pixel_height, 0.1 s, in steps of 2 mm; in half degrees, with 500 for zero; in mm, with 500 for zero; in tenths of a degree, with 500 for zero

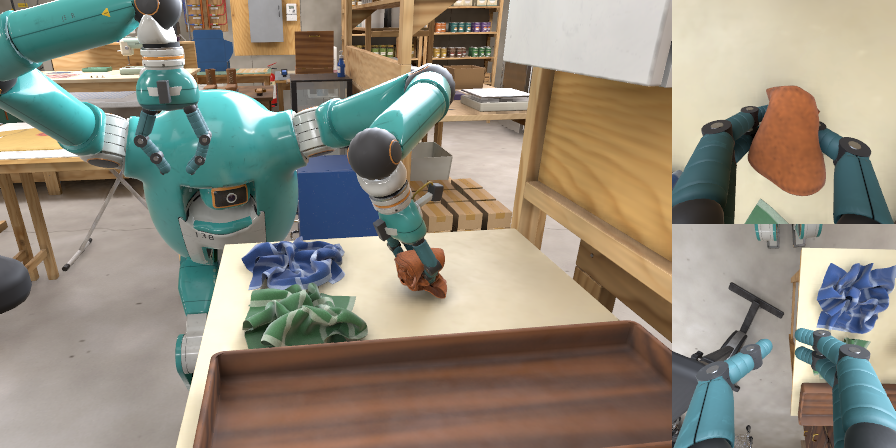R -255 208 749, 0 100 0, 98 0 18, 24, tips 0 -22 145, 12 20 146, -12 20 146. L 138 380 703, 37 90 23, 43 5 -90, 20, tips 0 20 145, 12 -16 146, -12 -18 146. Base. Camera 1219, 0 39 92, 100 1 0

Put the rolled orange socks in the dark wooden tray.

R177163505500500500501t500500500i500500500m500500500 L422252435500500500498t500499500i500501500m500501500 B500500500
